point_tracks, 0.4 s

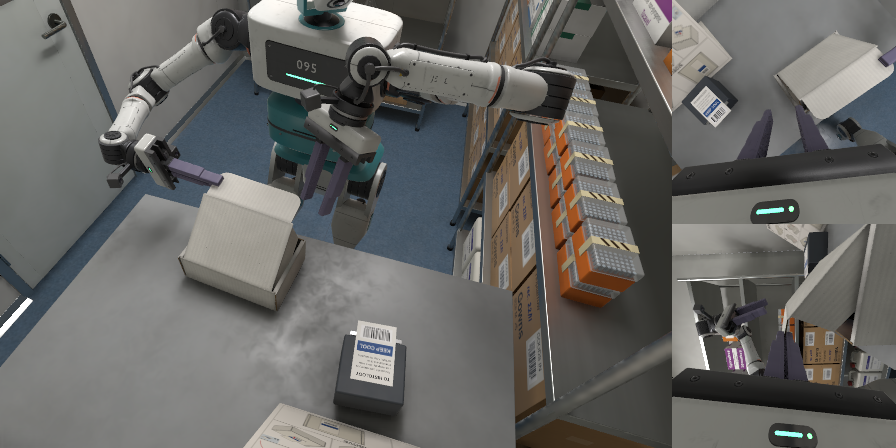R -255 -91 847, 93 31 -17, -1 50 86, 2. L -36 -43 734, -32 77 55, -67 -59 44, 40. Base. Camera 786, 7 -64 -77
0: (167.9, 164.7, 0.868)
1: (214.6, 177.5, 0.837)
2: (217.3, 183.6, 0.856)
10: (336.4, 142.6, 0.668)
11: (305.3, 190.7, 0.747)
12: (326.5, 209.0, 0.721)
base: (0.000, 0.000, 0.000)

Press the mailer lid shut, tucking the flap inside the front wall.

0: (170.9, 171.3, 0.886)
1: (218.1, 183.0, 0.859)
2: (218.2, 191.0, 0.871)
10: (300.2, 149.4, 0.649)
11: (279.8, 180.8, 0.764)
12: (294.7, 221.3, 0.704)
